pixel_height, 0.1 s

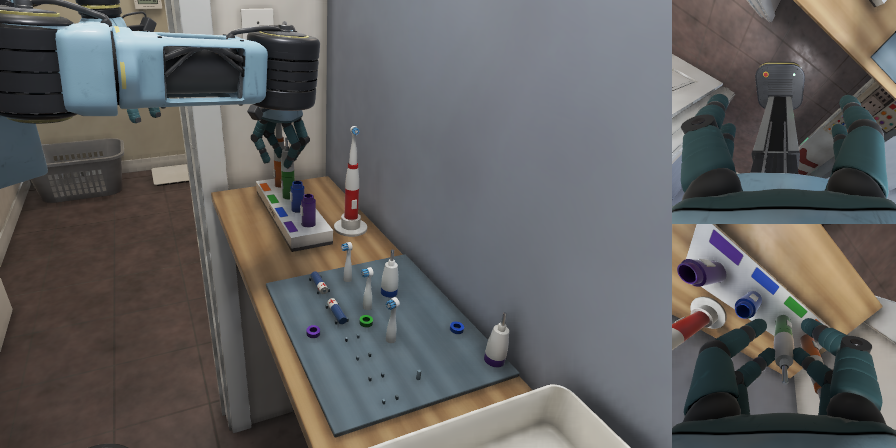R -106 362 948, 0 100 2, -88 -1 47, 35, tips 19 -25 131, 19 26 131, -19 16 130, -19 -16 130. L -350 216 785, 0 100 0, 83 0 -56, 112, tips 19 66 131, 19 -66 131, -19 -66 131, -19 66 131. Base. Camera 494, 1 48 88, 100 -2 0

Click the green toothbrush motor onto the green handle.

R281164112499500500499i500500500m500481493r500519493 L119104278500500500500 B500500500
